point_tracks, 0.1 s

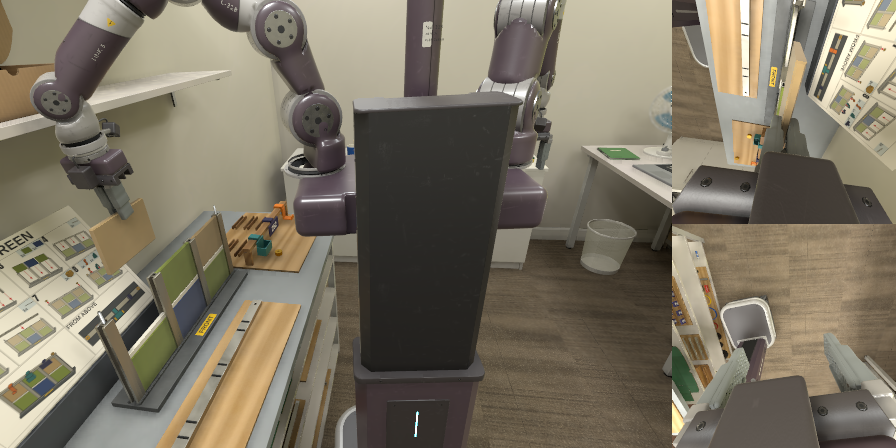R 508 -162 999, 5 88 47, 100 -4 -4, 94. L -420 -26 711, 8 79 61, -98 -4 18, 8. Base. Camera 683, -5 -88 -47
0: (528.4, 119.8, 0.943)
1: (498.7, 165.0, 1.001)
2: (540.9, 163.2, 0.997)
10: (90.0, 154.5, 0.638)
11: (114.0, 209.6, 0.714)
12: (126.6, 210.1, 0.709)
base: (0.000, 0.000, 0.000)

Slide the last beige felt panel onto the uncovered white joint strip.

0: (527.9, 119.8, 0.945)
1: (498.4, 164.9, 1.003)
2: (540.5, 163.1, 0.999)
10: (90.1, 154.2, 0.640)
11: (114.2, 209.3, 0.715)
12: (126.4, 209.7, 0.710)
base: (-0.030, 0.004, -0.001)
